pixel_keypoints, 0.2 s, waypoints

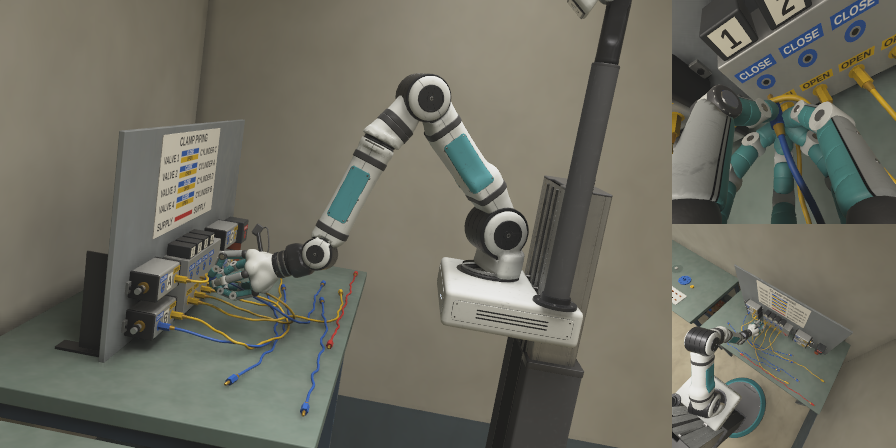R -271 133 1583, -94 27 22, 32 91 25, 7, tips 0 -22 143, 10 -4 144, 5 4 143, -3 4 142, -10 -2 144. Base. Camera 565, 15 -97 -19

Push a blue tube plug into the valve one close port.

R423566500371571499378598502t500526482i463513463m478472466r520473468l537510463 B500500500
